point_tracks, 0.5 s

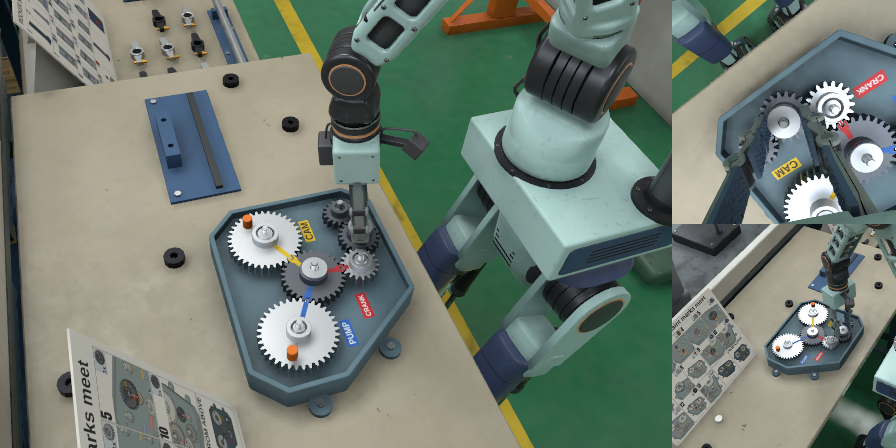R 36 -7 990, 6 65 76, -2 76 -65, 36. Base. Camera 828, 7 -65 -75
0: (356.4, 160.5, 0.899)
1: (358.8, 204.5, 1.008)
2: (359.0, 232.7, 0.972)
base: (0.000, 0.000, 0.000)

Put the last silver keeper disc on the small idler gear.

0: (355.8, 162.0, 0.900)
1: (358.6, 202.6, 1.013)
2: (358.8, 236.6, 0.970)
